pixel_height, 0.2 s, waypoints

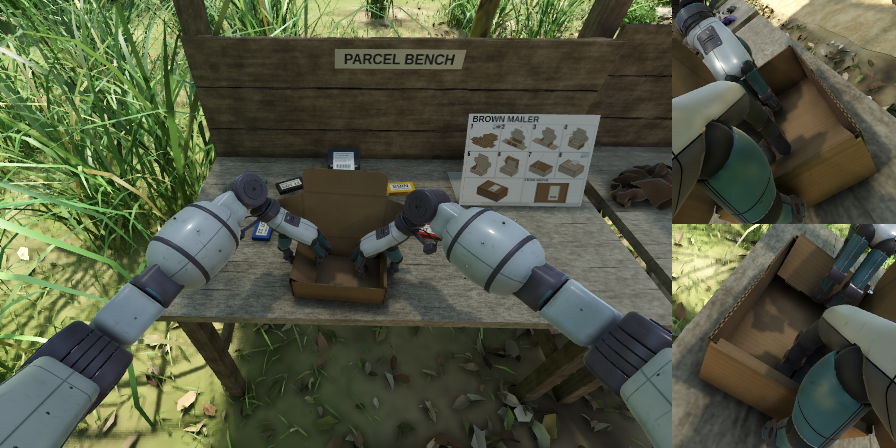R 117 739 539, 9 100 -2, -99 10 9, 50, tips 21 23 153, 30 93 155, 6 93 154. L -85 709 556, 8 100 0, -99 8 9, 50, tips 21 -23 153, 30 -93 155, 6 -93 154. Base. Head 0 46. Camera 766, 0 72 70, 100 0 0

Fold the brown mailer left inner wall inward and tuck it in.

R377272015500500497506t500501500i499513501m500500500 L303260049499500502497t500500500i500505500m500500500 E499500
